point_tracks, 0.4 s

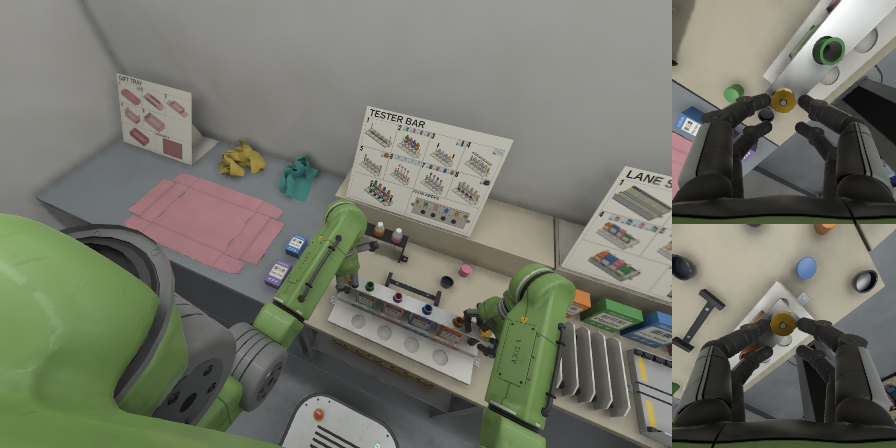R 354 269 690, 0 61 79, 38 74 -56, 29, tips 18 -23 147, 18 23 146, -18 23 147, -18 -22 147. L 18 147 782, 0 60 80, 27 77 -58, 29, tips 18 23 147, 18 -22 146, -18 -22 147, -18 22 147. Base. Camera 854, 0 -61 -80
0: (503.6, 316.4, 0.595)
1: (473.5, 323.9, 0.704)
2: (487.0, 343.2, 0.676)
3: (0.018, -0.023, 0.147)
4: (0.018, 0.023, 0.146)
5: (-0.018, 0.023, 0.147)
6: (-0.018, -0.022, 0.147)
10: (342.3, 253.7, 0.687)
11: (343.9, 284.0, 0.768)
12: (338.9, 268.5, 0.797)
13: (0.018, 0.023, 0.147)
14: (0.018, -0.022, 0.146)
15: (-0.018, -0.022, 0.147)
16: (-0.018, 0.022, 0.147)
base: (0.000, 0.000, 0.000)

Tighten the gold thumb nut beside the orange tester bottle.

0: (510.1, 321.5, 0.590)
1: (474.9, 334.2, 0.690)
2: (496.3, 341.5, 0.680)
5: (-0.018, 0.022, 0.147)
6: (-0.018, -0.021, 0.146)
10: (346.2, 258.1, 0.681)
11: (353.0, 283.9, 0.770)
12: (336.9, 276.4, 0.784)
15: (-0.018, -0.022, 0.146)
